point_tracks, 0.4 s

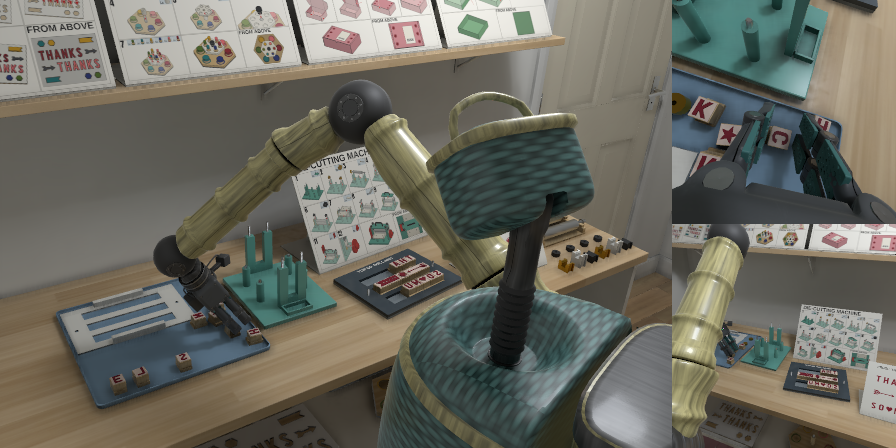R -231 211 1490, 42 63 65, 57 38 -73, 36. Camera 914, 3 -89 -45
0: (203.9, 285.9, 1.412)
1: (227.5, 310.0, 1.511)
2: (238.7, 322.0, 1.470)

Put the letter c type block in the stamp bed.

0: (204.2, 286.8, 1.413)
1: (231.2, 314.7, 1.499)
2: (235.2, 319.0, 1.484)
